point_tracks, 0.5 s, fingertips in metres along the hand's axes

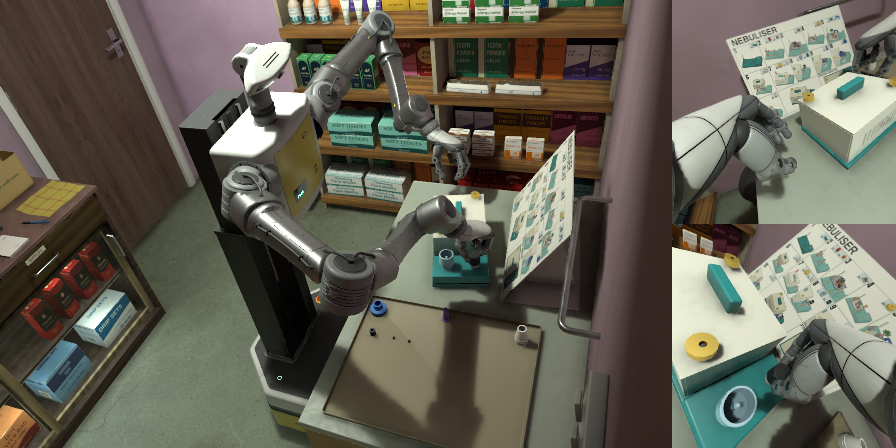R 373 82 1476, 18 75 64, 92 -36 17, 13, tips 15 30 134, 17 70 135, 7 49 68, -11 46 60. L 356 -151 1711, 11 94 33, -87 -6 48, 31, tips 15 -27 134, 26 -74 135, 7 -74 135, -11 -44 71. Base. Camera 1168, -18 -74 -65
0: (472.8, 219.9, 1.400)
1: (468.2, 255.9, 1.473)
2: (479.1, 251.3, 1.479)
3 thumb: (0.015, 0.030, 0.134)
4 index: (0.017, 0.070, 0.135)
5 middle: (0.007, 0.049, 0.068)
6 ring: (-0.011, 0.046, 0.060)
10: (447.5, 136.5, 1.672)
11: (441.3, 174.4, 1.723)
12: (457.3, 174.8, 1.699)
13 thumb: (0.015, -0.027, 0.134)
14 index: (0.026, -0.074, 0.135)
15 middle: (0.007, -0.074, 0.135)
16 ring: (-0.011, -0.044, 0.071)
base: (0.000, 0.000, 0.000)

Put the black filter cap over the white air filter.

0: (472.9, 223.4, 1.407)
1: (470.4, 258.1, 1.482)
2: (476.9, 255.4, 1.485)
3 thumb: (0.016, 0.045, 0.130)
4 index: (0.019, 0.055, 0.130)
6 ring: (-0.011, 0.045, 0.061)
10: (447.5, 136.5, 1.672)
11: (441.4, 174.4, 1.723)
12: (457.3, 174.8, 1.699)
